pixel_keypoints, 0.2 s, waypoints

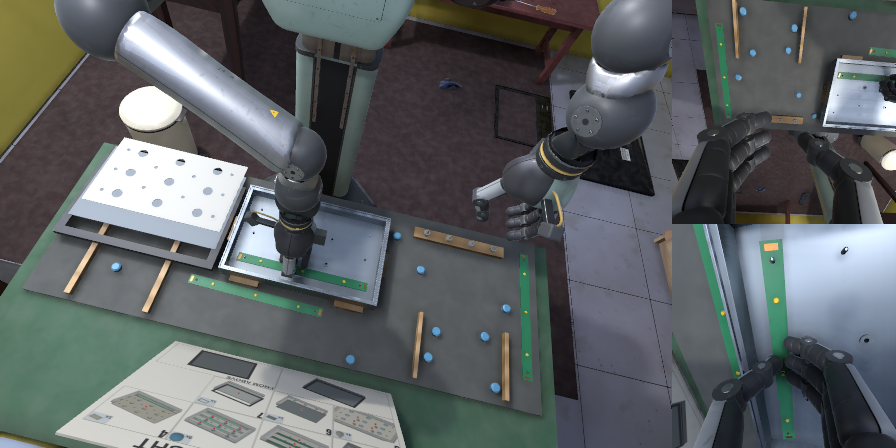R -90 83 779, -13 60 79, 19 -77 61, 2, tips 0 -11 145, 23 9 147, 0 9 147, -23 9 147. L 261 -9 600, -11 46 88, -97 -24 1, 29, tips 0 24 144, 23 -23 147, 0 -23 147, -23 -23 147. Base. Camera 1608, 11 -47 -88

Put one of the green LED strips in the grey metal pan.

R459507500452578481460538517t500471501i500532501m500532501r500532501 L706425500646483500679495500t500501500i500500499m500500499r500500499 B500500500
